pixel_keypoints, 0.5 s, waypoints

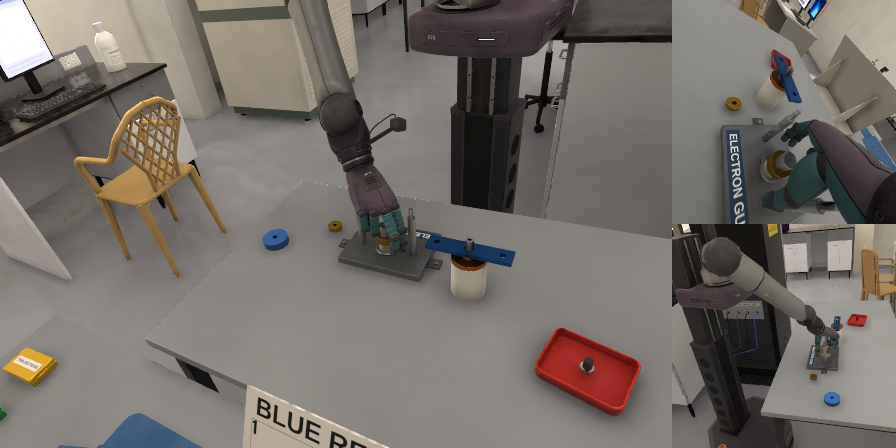R 95 19 833, 15 79 59, 36 51 -78, 80, tips 16 0 125, 24 94 125, 6 94 125, -10 40 66, -22 39 60. Base. Camera 578, -15 -79 -60

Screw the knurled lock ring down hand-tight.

R544434500540497489559529511t499511500i500486500m501488500r500499499l501501500 B500500500
